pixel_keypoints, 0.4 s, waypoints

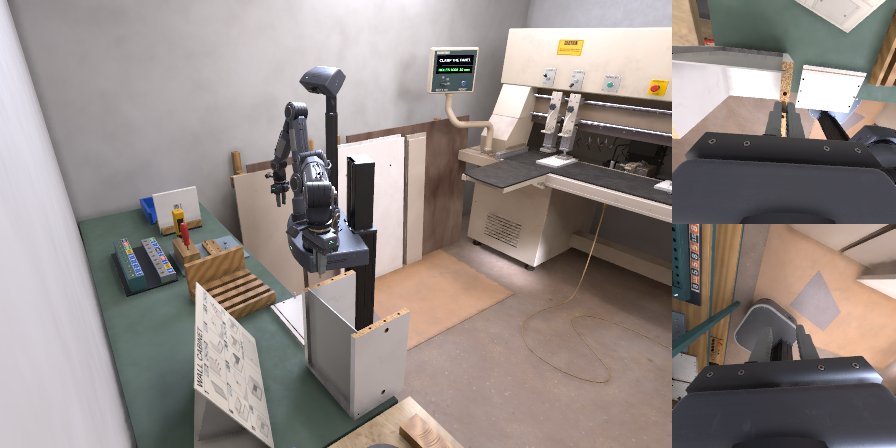R -300 -113 2245, 1 90 43, 50 -38 78, 34. L -45 126 1153, 0 90 43, -58 -35 74, 6. Base. Camera 946, -1 -90 -43

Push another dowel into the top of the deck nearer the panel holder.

R443437500442470500448466500 L481508501481563498484567503 B500500500
